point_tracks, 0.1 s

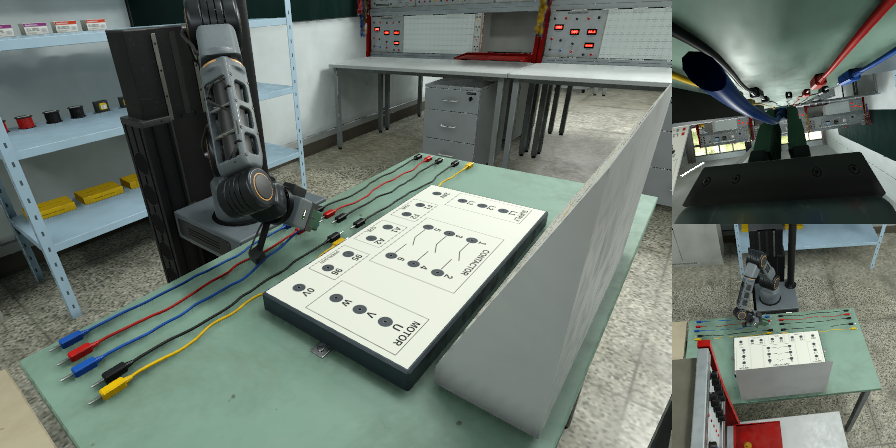R -52 -10 844, 50 21 84, -81 -24 54, 12. Base. Camera 431, -5 -89 -46
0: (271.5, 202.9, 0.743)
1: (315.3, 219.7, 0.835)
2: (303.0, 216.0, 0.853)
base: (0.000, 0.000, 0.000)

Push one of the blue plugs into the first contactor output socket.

0: (281.9, 192.1, 0.727)
1: (317.3, 215.2, 0.826)
2: (308.7, 213.3, 0.835)
